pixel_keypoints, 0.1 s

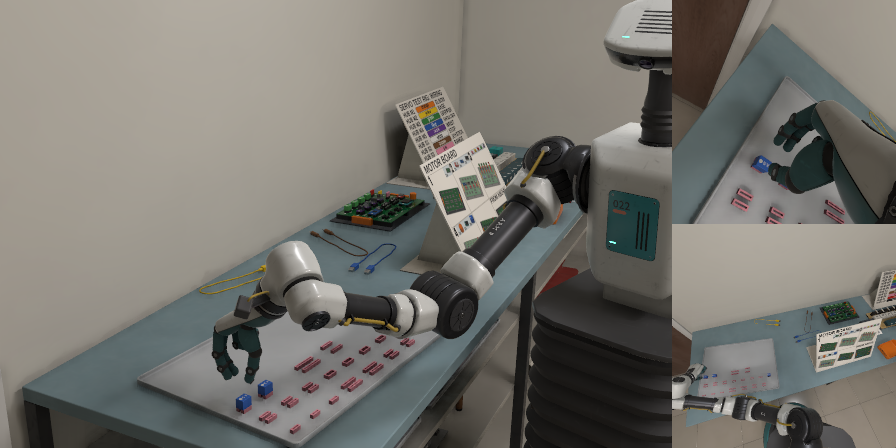R -157 242 1331, 2 95 32, -85 -15 51, 22, tips 15 28 125, 24 65 126, 6 65 125, -10 40 66, -22 40 59. Base. Camera 722, 0 -95 -31

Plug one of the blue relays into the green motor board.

R404633501416737501399728500t500500500i500500500m500500500r500500500l500500500 B500500500
